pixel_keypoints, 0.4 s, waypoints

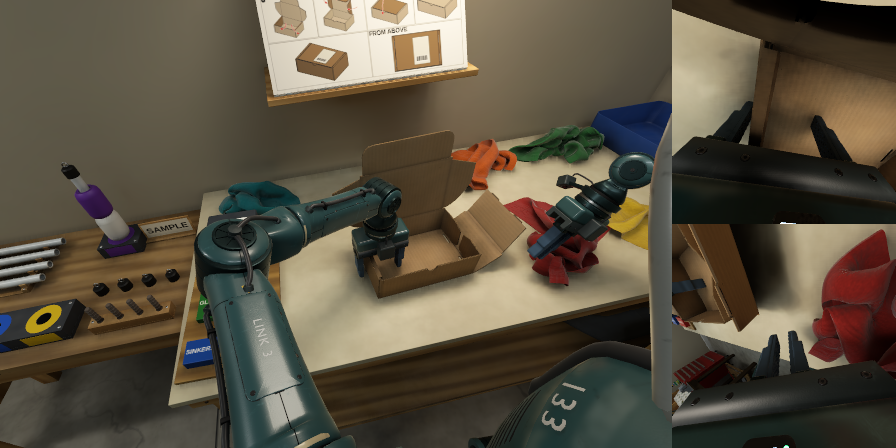R 424 58 658, -46 72 51, 85 19 50, 14. L 101 97 728, 9 70 71, 96 -24 12, 80. Base. Camera 600, -7 -71 -70

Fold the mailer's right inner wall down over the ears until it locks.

R720446572672506566680510564 L543511507563555507520572505
